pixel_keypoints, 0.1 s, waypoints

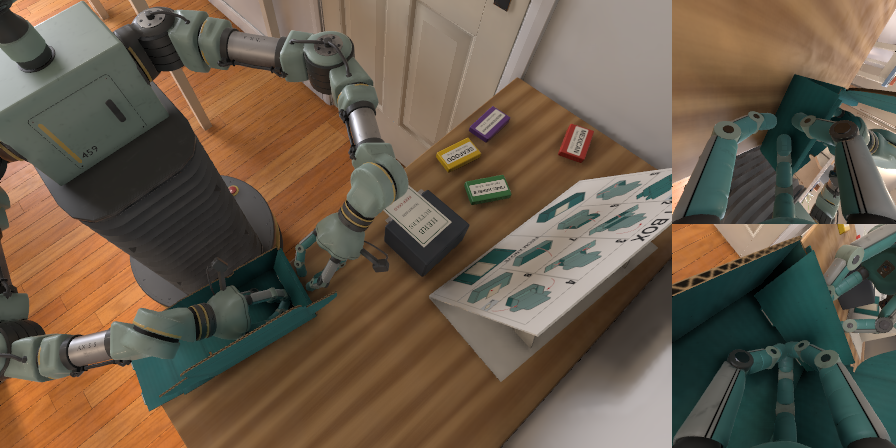R -106 148 812, 75 -11 65, 64 36 -68, 0, tips 0 -3 145, 6 4 146, -4 5 146. L -47 102 801, -50 72 48, 7 59 -80, 22, tips 0 19 147, 16 -9 146, -16 -9 146. Base. Camera 804, -7 -42 -90

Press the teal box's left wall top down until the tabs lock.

R390633496437600514454621482t500524483i468481470m531479470 L504514500473593497473567502t500500500i500500500m499500500 B500500500
